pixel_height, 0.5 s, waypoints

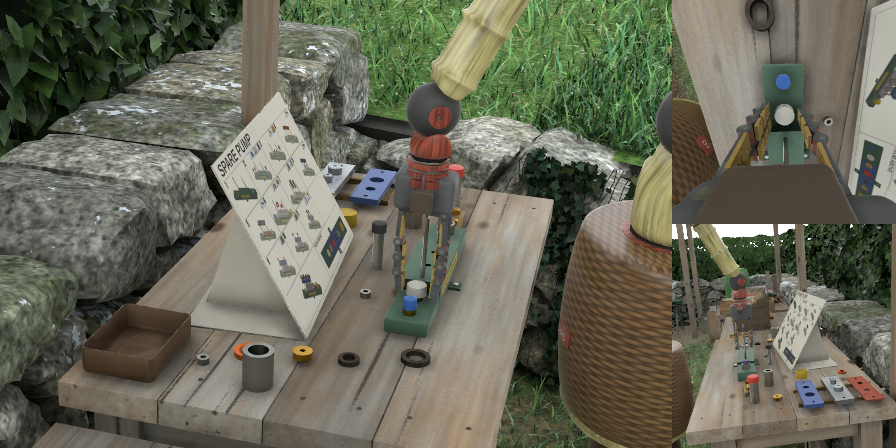R 166 741 1610, -1 100 0, -97 -1 25, 44. Base. Camera 804, 2 38 93, 100 -5 0

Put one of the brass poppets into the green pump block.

R422224155500500500501 B500500500
